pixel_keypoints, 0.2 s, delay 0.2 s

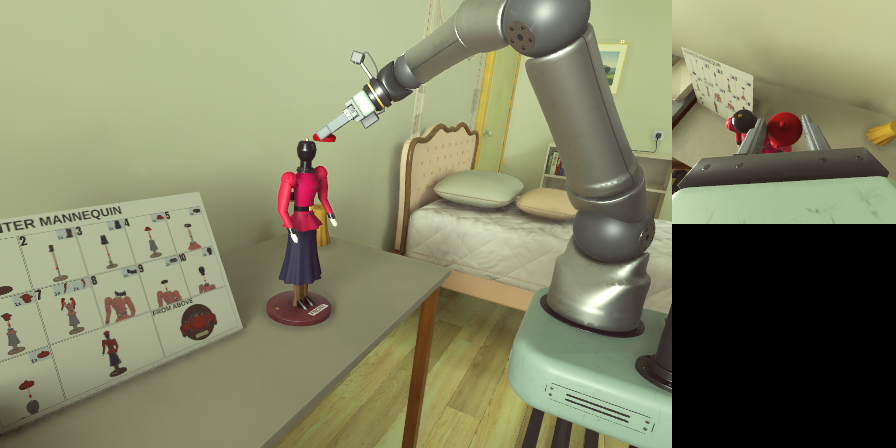R -23 -200 960, -81 52 26, 13 -27 95, 50. Base. Camera 487, 7 -95 -29

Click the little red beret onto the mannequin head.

R521286433471341426474338425 B500500500
